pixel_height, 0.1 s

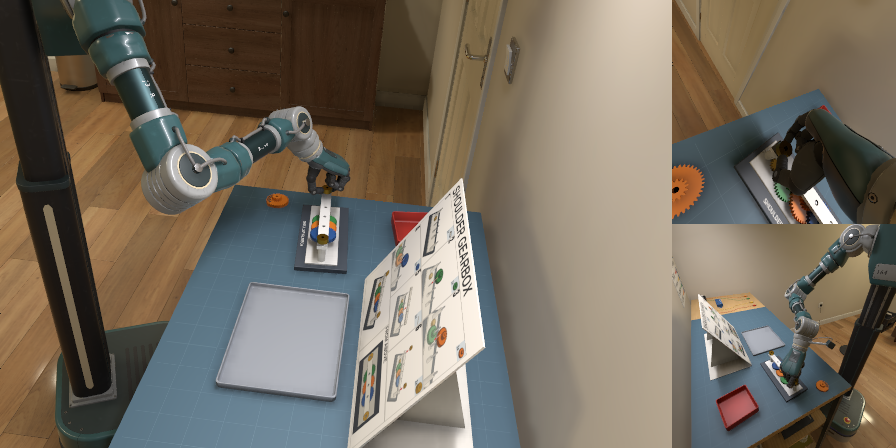R 30 738 1196, -1 100 1, 92 1 40, 9, tips 17 30 106, 18 62 108, 7 45 62, -10 42 56, -22 41 51. Base. Camera 801, 4 57 82, 100 -7 0

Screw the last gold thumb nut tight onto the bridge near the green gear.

R326193062499562499491t501507497i502490495m500500500r500500501l501500500 B500500500
